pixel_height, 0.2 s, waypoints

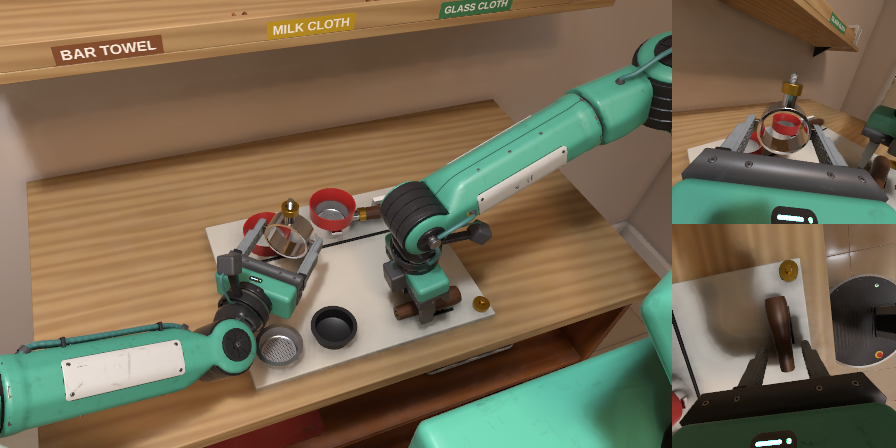R 183 715 512, 20 98 8, 37 0 -93, 50. L -20 640 562, 36 0 93, 93 0 -36, 81. Base. Camera 759, 6 73 68, 100 -8 0

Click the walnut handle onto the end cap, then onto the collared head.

R415304032500500500500 L287237119500500500490 B500500500
